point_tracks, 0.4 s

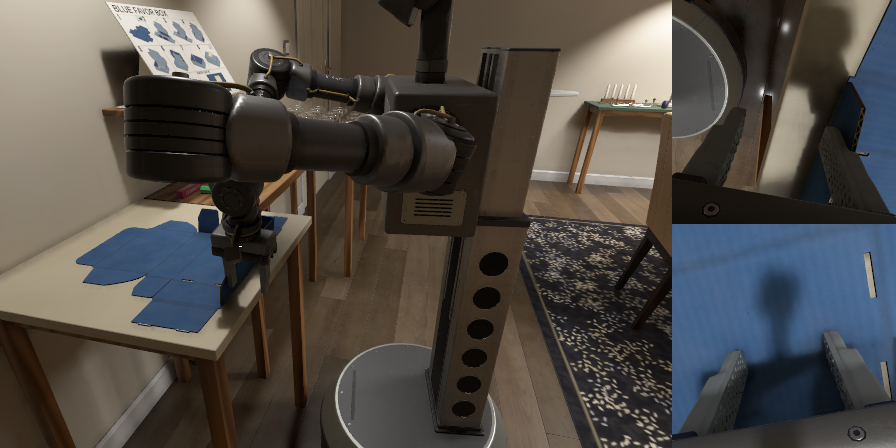R -250 53 971, -26 85 46, 21 -42 89, 59. L -174 117 774, -4 84 53, -98 -15 16, 57. Base. Camera 1242, 1 -90 -43
0: (241.6, 202.2, 0.916)
1: (227.3, 252.0, 0.936)
2: (241.2, 237.3, 1.006)
10: (242.3, 231.5, 0.710)
11: (229.3, 278.5, 0.780)
12: (265.9, 285.3, 0.767)
base: (0.000, 0.000, 0.000)

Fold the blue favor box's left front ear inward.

0: (241.2, 206.2, 0.921)
1: (227.6, 256.0, 0.941)
2: (241.3, 241.1, 1.011)
10: (223.3, 228.3, 0.745)
11: (212.7, 273.0, 0.818)
12: (250.3, 279.2, 0.804)
